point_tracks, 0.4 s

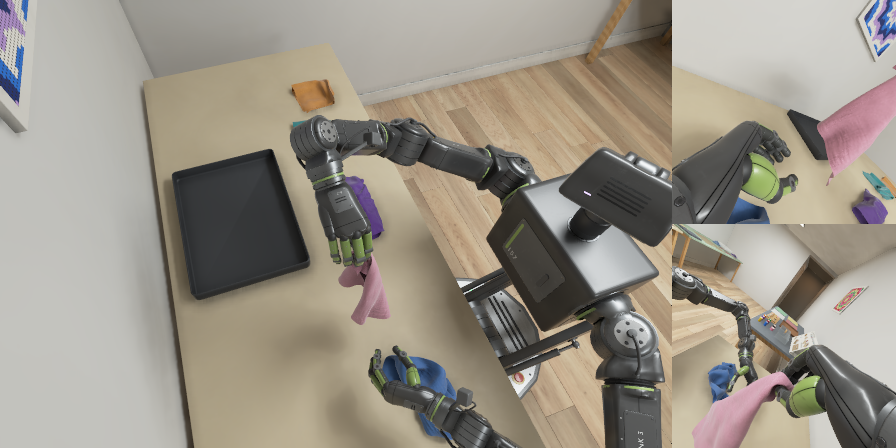R 41 53 752, 14 75 64, 37 56 -74, 0, tips 16 44 122, 20 58 125, 4 57 124, -13 54 122, -28 56 109. L 116 292 914, -24 -63 74, 97 -19 16, 26, tips 15 -26 124, 21 -68 125, 4 -67 125, -12 -68 121, -28 -70 109. Base. Camera 1835, 0 -52 -85
0: (349.8, 200.8, 0.675)
1: (355.1, 248.6, 0.760)
2: (359.5, 255.3, 0.745)
3: (0.016, 0.044, 0.122)
4: (0.020, 0.058, 0.125)
5: (0.004, 0.057, 0.124)
6: (-0.013, 0.054, 0.122)
7: (-0.028, 0.056, 0.109)
10: (406.6, 404.1, 0.826)
11: (396.4, 350.4, 0.918)
12: (376.9, 355.4, 0.911)
13: (0.015, -0.026, 0.124)
14: (0.021, -0.068, 0.125)
15: (0.004, -0.067, 0.125)
16: (-0.012, -0.068, 0.121)
17: (-0.028, -0.070, 0.109)
base: (0.000, 0.000, 0.000)

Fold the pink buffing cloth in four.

0: (347.5, 199.4, 0.669)
1: (353.2, 249.5, 0.750)
2: (357.1, 256.2, 0.735)
3: (0.017, 0.053, 0.118)
4: (0.020, 0.050, 0.122)
5: (0.004, 0.056, 0.123)
6: (-0.013, 0.055, 0.122)
10: (413.7, 399.3, 0.843)
11: (399.8, 345.1, 0.927)
12: (381.1, 351.4, 0.919)
14: (0.021, -0.067, 0.126)
16: (-0.013, -0.068, 0.121)
